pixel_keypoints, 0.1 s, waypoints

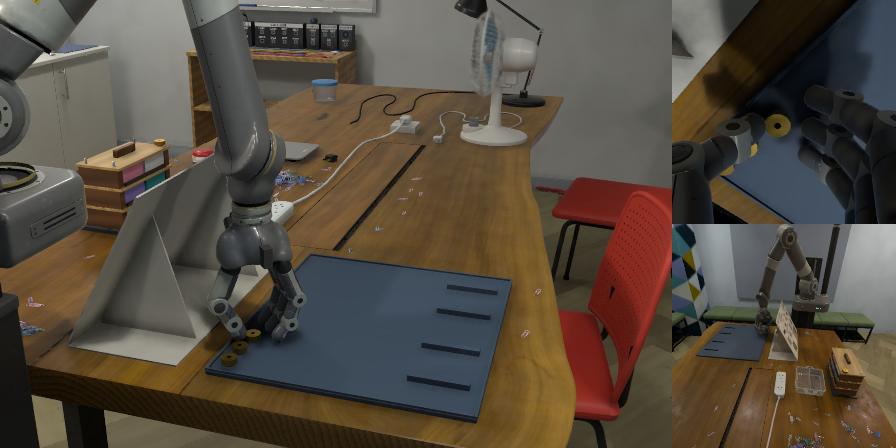R -126 157 1212, 0 94 35, 90 -15 41, 31, tips 0 -29 176, 30 26 178, 0 26 178, -30 26 178. Base. Camera 609, 0 -94 -35

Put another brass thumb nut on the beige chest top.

R418545502404656501437644502t500500500i500499499m500500500r500500501 B500500499
